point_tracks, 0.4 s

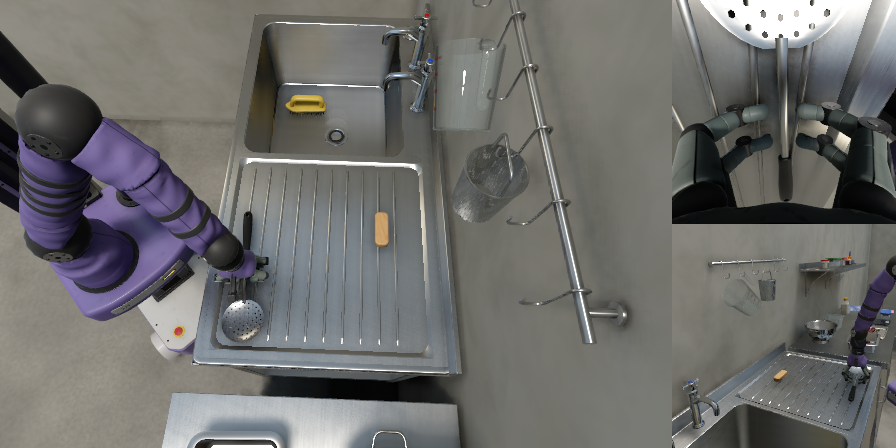R -234 128 998, -1 33 94, -100 5 -3, 25, tips 18 -21 131, 18 20 131, -18 20 131, -18 -20 131. Camera 965, 0 -41 -91
0: (233.9, 261.5, 0.885)
1: (253.6, 271.9, 0.999)
2: (236.2, 272.7, 0.997)
3: (0.018, -0.021, 0.131)
4: (0.018, 0.020, 0.131)
5: (-0.018, 0.020, 0.131)
6: (-0.018, -0.020, 0.131)

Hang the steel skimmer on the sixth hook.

0: (234.1, 261.2, 0.885)
1: (252.8, 271.8, 0.999)
2: (237.6, 272.5, 0.998)
3: (0.018, -0.015, 0.131)
4: (0.018, 0.016, 0.131)
5: (-0.018, 0.016, 0.131)
6: (-0.018, -0.016, 0.131)
